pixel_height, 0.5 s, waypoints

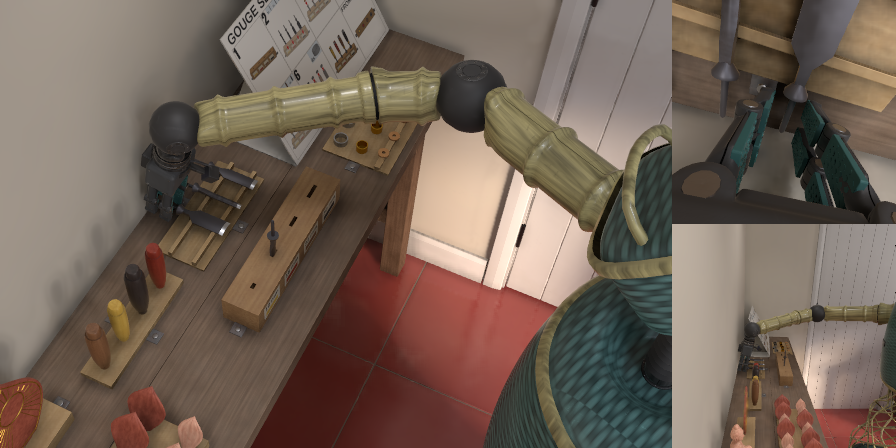R -265 1467 1095, -19 98 9, -43 0 -90, 30. Base. Camera 1497, 3 81 58, 100 -3 0

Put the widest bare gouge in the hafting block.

R164199030500500501470
